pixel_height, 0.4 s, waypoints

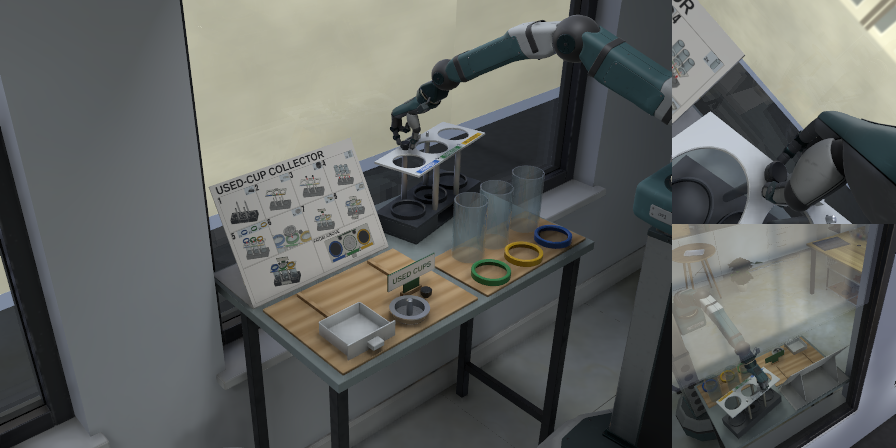R 161 851 1910, 0 100 0, -74 0 67, 16, tips 15 25 124, 15 66 125, 7 45 70. Base. Camera 1077, -1 50 87, 100 3 0

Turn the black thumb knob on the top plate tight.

R404141226500500500491t482507500i516494500m500500499 B500500500
